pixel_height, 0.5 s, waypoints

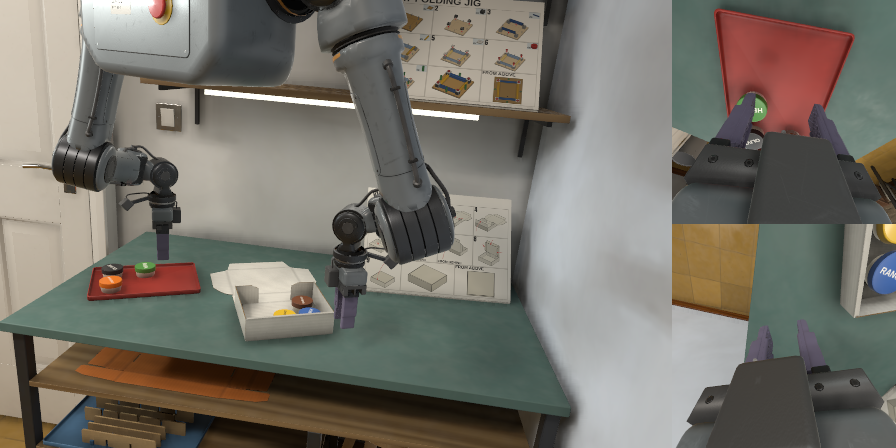R 59 508 982, 0 100 0, -30 0 95, 34. L -418 508 1290, 0 100 0, 30 0 -95, 70. Base. Camera 603, 2 30 96, 100 -8 0

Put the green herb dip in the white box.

R343317095 L144251072500500501500 B500500500
